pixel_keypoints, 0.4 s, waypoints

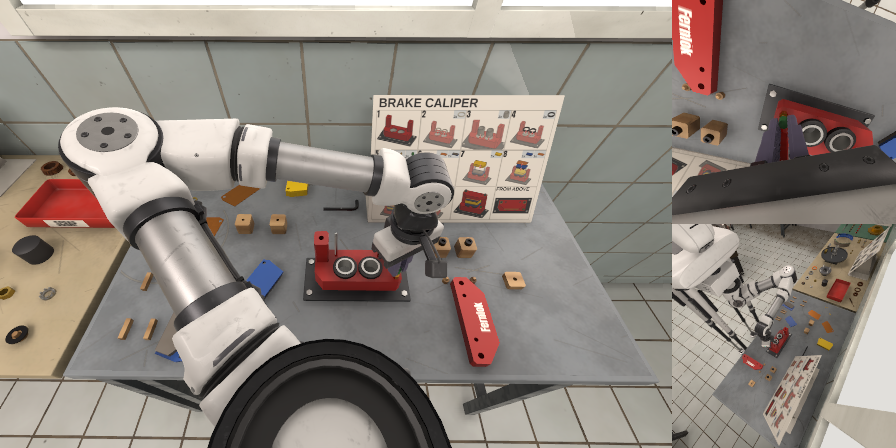R 121 84 579, 0 62 78, -87 38 -30, 12. Base. Head -3 52. Camera 605, 0 -62 -79

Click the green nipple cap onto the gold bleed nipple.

R571514516564564510556571517 B500500500
